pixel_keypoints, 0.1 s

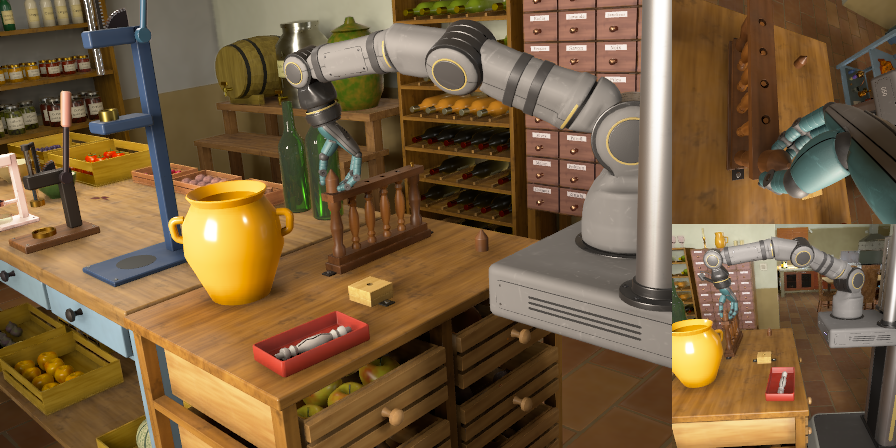R -4 -77 1377, -29 91 30, 96 28 6, 20, tips 13 21 105, 18 53 105, 3 53 105. Base. Camera 506, -10 -95 -30

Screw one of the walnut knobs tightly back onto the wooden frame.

R514348487491432503501440496t505520494i499489497m501496498 B500500500
